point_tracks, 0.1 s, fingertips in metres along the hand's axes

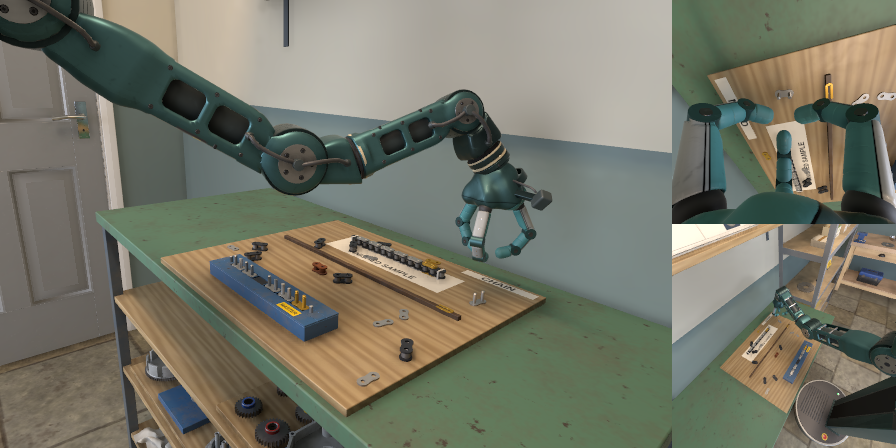R 250 57 761, -2 96 29, -100 -4 5, 27, tips 0 -22 136, 19 11 136, -19 11 136. Base. Camera 368, 3 -95 -30
0: (493.6, 186.3, 0.726)
1: (499.5, 257.5, 0.760)
2: (470.5, 256.3, 0.762)
3 thumb: (0.000, -0.022, 0.136)
4 index: (0.019, 0.011, 0.136)
5 middle: (-0.019, 0.011, 0.136)
base: (0.000, 0.000, 0.000)

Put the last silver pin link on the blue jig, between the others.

0: (491.8, 209.4, 0.737)
1: (496.5, 278.2, 0.772)
2: (468.4, 277.2, 0.773)
